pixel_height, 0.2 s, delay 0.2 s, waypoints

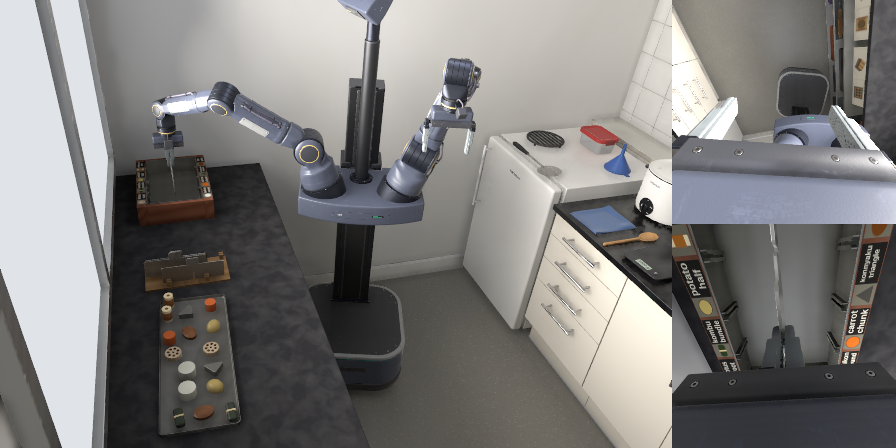R -589 1091 2009, 1 100 -4, 96 0 29, 3. L 351 731 1505, 0 100 0, -100 0 2, 110. Base. Camera 1248, 3 56 83, 100 -5 0

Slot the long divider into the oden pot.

R170164145500500500498 L445147517500500500500 B500500501
